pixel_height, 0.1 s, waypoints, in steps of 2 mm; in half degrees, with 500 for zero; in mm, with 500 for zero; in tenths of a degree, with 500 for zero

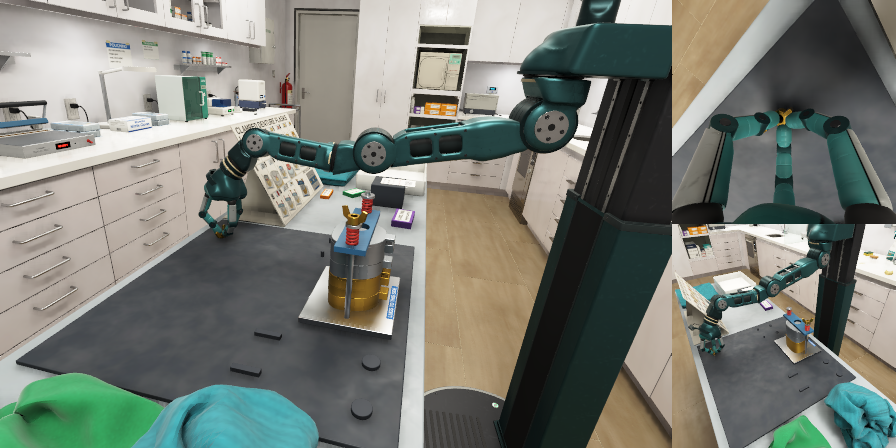R -260 380 849, -9 100 1, 99 9 8, 6, tips 0 -15 149, 10 6 148, -7 4 147. Base. Camera 1287, 2 38 93, 100 -5 0

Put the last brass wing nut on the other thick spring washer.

R224230453500500499518t500490503i511507504m486509505 B500500500
